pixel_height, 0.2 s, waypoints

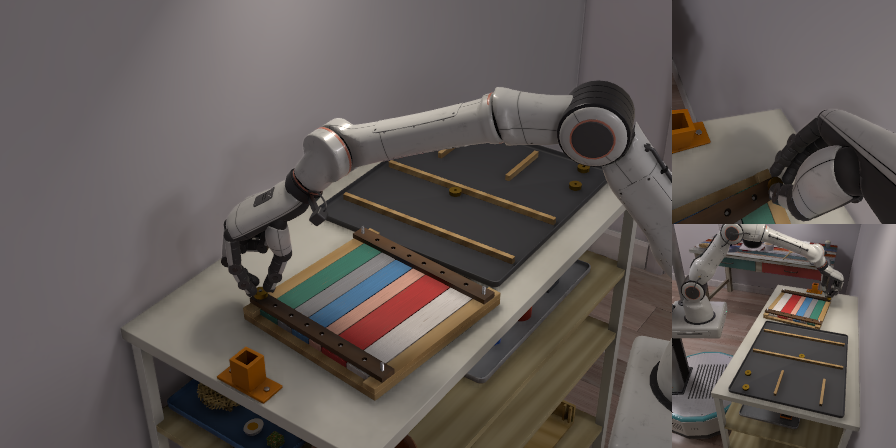R -176 1057 1414, -2 100 1, -100 -2 10, 8, tips 21 52 177, 34 81 178, 9 81 178, -14 57 94, -30 55 84. Base. Camera 1132, -2 55 83, 100 4 0

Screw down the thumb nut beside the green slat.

R259280076498476501501t500500500i499500500m500499500r500500500l501500500
